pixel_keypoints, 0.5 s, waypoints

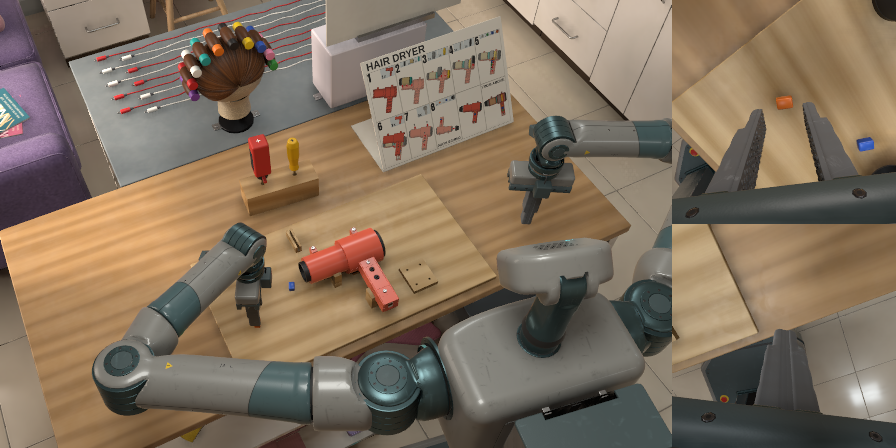R 431 -16 1657, 0 60 80, 100 5 -3, 0. L -179 194 1630, 0 59 81, 1 -81 59, 40. Base. Camera 1502, 0 -59 -80

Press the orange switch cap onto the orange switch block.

R700438500684488500692489500 L415593512 B500500500
